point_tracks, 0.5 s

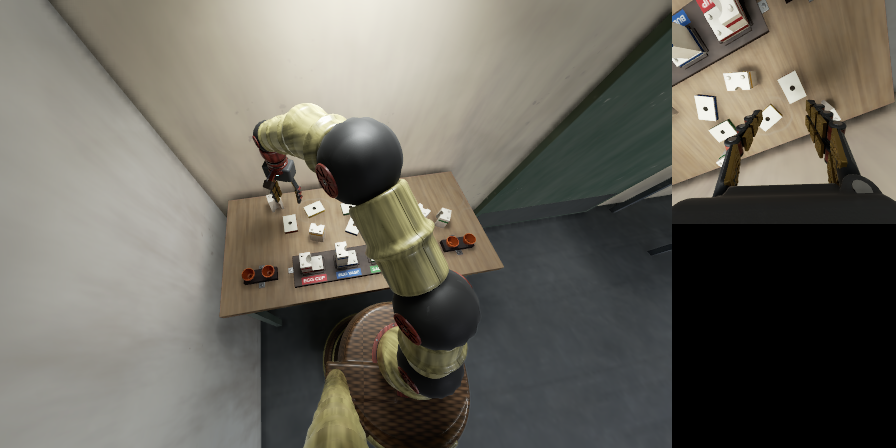R -181 -102 851, 1 49 87, -98 -19 11, 71. Camera 1722, 0 -49 -87
0: (280.6, 174.6, 0.747)
1: (298.8, 198.2, 0.846)
2: (276.1, 194.1, 0.856)

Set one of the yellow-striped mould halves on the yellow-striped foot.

0: (266.8, 167.8, 0.805)
1: (285.8, 187.2, 0.914)
2: (263.3, 190.1, 0.906)
